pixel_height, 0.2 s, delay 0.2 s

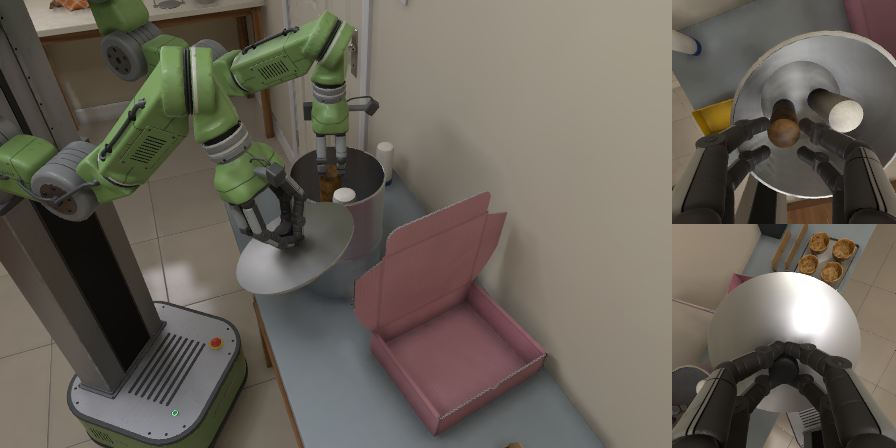R -76 517 531, 41 91 -11, -64 20 -74, 0, tips 20 -5 144, 18 6 145, -18 5 145, -18 -6 145. L -14 607 829, 0 100 0, 4 0 -100, 31, tips 18 23 146, 18 -23 146, -18 -23 146, -18 24 146. Base. Camera 881, -1 68 73, 100 1 0

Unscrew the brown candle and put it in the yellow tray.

R285233365t499521487i500467477m500467478r500535476 L330168258500500500501t500501501i500499501m500499501r500502501 B500500500
